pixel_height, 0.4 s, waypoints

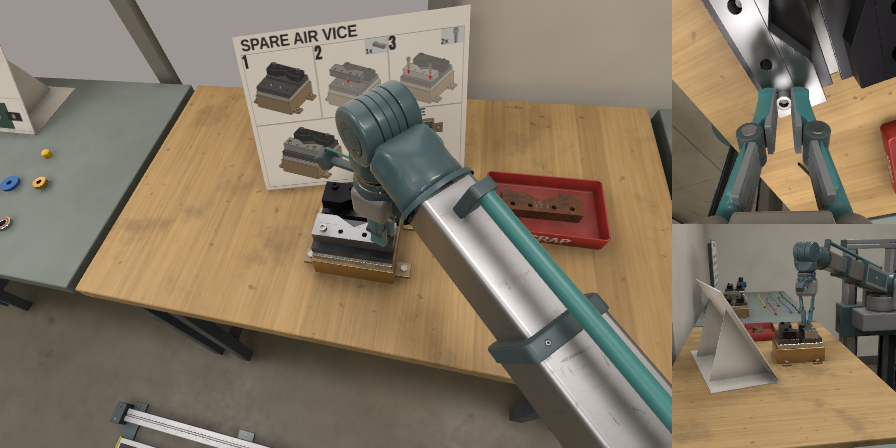R 10 515 300, 0 100 0, 58 0 82, 10. Base. Camera 638, -11 84 52, 99 12 0

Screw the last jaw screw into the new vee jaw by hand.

R382231122500501500510 B500500500
